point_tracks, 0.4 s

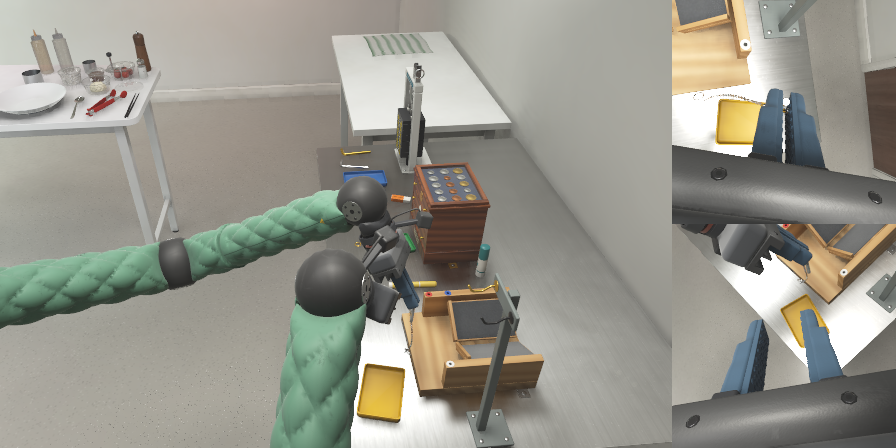R 54 113 841, 28 19 94, 88 34 -33, 28. L 139 139 1003, 45 86 25, -28 40 -87, 5. Camera 981, -1 -80 -60
0: (350.6, 290.4, 0.728)
1: (356.6, 290.6, 0.849)
2: (384.5, 302.4, 0.833)
10: (382.7, 243.3, 0.973)
11: (409.5, 302.4, 0.992)
12: (411.7, 295.4, 1.014)

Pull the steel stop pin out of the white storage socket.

0: (350.6, 290.3, 0.728)
1: (356.6, 290.6, 0.849)
2: (384.5, 302.4, 0.833)
10: (374.9, 206.7, 0.925)
11: (394.0, 275.5, 0.921)
12: (397.9, 272.5, 0.939)
